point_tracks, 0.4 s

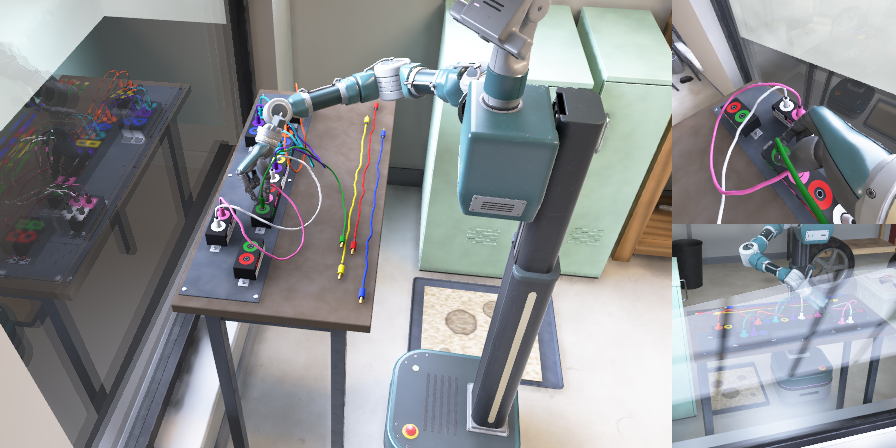R -190 -65 1587, 27 95 14, -94 30 -19, 2, tips 13 34 125, 16 57 126, 7 45 63, -10 43 56, -22 42 51. Base. Camera 1120, 0 -73 -69
0: (246.0, 151.3, 1.571)
1: (264.0, 196.0, 1.590)
2: (255.7, 198.5, 1.585)
3: (0.013, 0.034, 0.125)
4: (0.016, 0.057, 0.126)
5: (0.007, 0.045, 0.063)
6: (-0.010, 0.043, 0.056)
7: (-0.022, 0.042, 0.051)
base: (0.000, 0.000, 0.000)

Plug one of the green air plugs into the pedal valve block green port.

0: (246.3, 152.9, 1.574)
1: (263.8, 197.5, 1.593)
2: (256.2, 199.8, 1.589)
3: (0.017, 0.057, 0.117)
4: (0.020, 0.036, 0.118)
7: (-0.021, 0.042, 0.051)
